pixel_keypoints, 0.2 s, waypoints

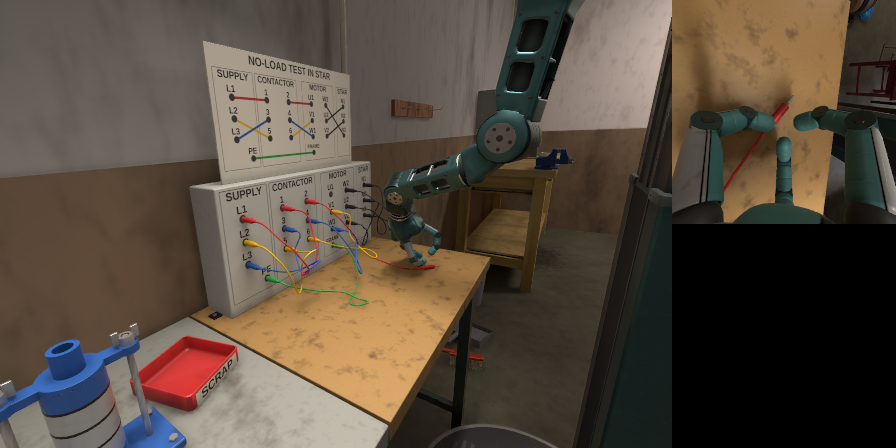R 257 99 894, 56 79 23, 43 -4 -90, 25, tips 0 -21 136, 18 10 137, -18 10 136. Base. Camera 381, -4 -96 -27

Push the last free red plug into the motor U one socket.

R571508508586556510599558501t500500500i500500500m500500500
